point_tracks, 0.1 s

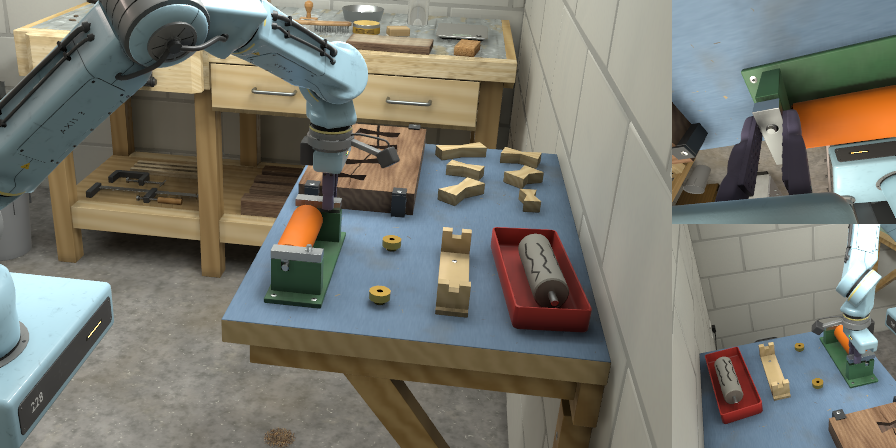R -11 -37 1261, -3 91 42, -16 41 -90, 19. Camera 571, 3 -91 -42
0: (330.0, 123.9, 1.210)
1: (329.8, 194.2, 1.278)
2: (325.6, 203.9, 1.244)

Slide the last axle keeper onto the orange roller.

0: (329.8, 127.4, 1.213)
1: (328.6, 199.7, 1.272)
2: (326.5, 204.8, 1.254)
